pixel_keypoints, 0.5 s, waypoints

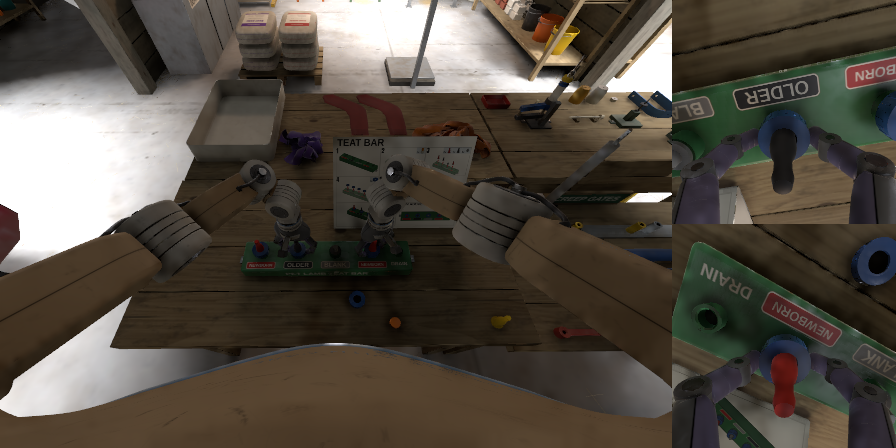R 108 74 738, 1 54 84, -89 38 -24, 39, tips 0 -27 145, 0 28 146. L -112 75 737, 0 54 84, -99 -13 8, 40, tips 0 28 145, 0 -28 146. Base. Head 0 57. Camera 737, 0 -54 -84

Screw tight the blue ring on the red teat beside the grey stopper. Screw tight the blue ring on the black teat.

R541503502542542481529530521t500523492i500465485 L455505501460526513463546488t500476492i500535486 B500500500 E500500
